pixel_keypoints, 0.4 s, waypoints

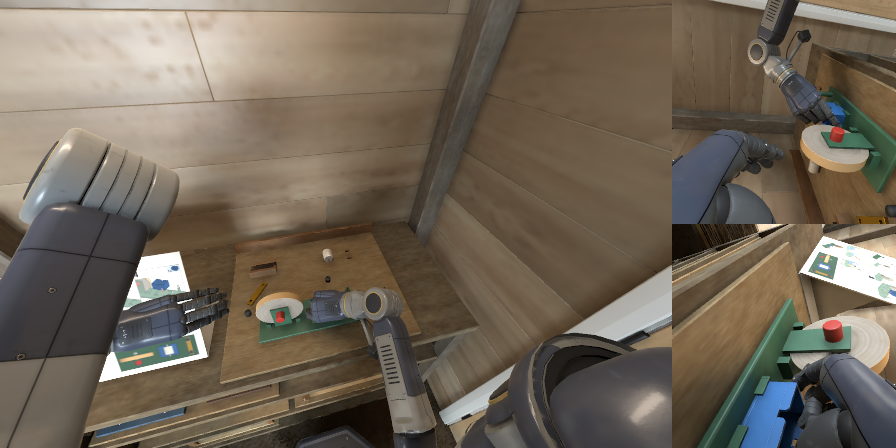R -35 246 661, -14 21 97, -98 14 -17, 54, tips 15 0 124, 15 94 125, 7 43 73, -10 40 62, -21 39 58. L -295 190 477, 9 6 99, -98 18 8, 96, tips 15 12 123, 21 -106 124, 4 -106 125, -13 -107 122, -28 -104 102. Base. Camera 1513, 0 -75 -66

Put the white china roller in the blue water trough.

R491633487501618491474626488t501500500i500500500m500500500r500500503l500500502 L309668500 B500500500
